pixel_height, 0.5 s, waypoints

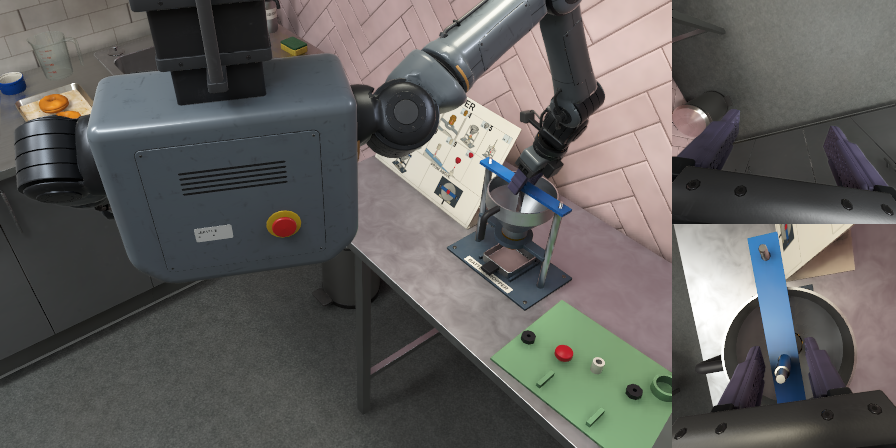R 399 899 1155, -20 94 27, 82 0 58, 46. L -467 927 1326, 0 100 0, -99 0 -17, 94. Base. Camera 1159, -2 66 75, 100 3 0

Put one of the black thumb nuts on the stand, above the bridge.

R535178291500500500497 L164158232 B500500500
